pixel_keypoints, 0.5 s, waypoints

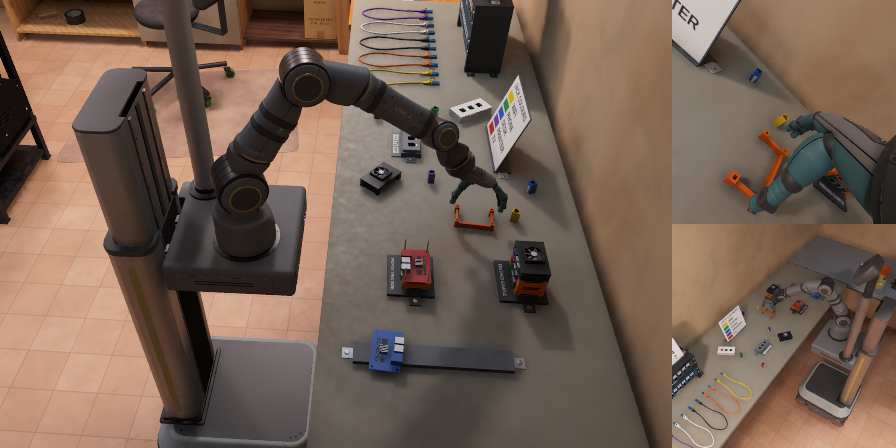R 318 -47 1402, 0 71 70, 99 11 -11, 81, tips 13 -13 101, 18 92 102, 3 92 104. Base. Camera 1000, 1 -71 -70

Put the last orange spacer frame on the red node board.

R646428520615484518659491518t500500501i500500501m500500500 B500500500
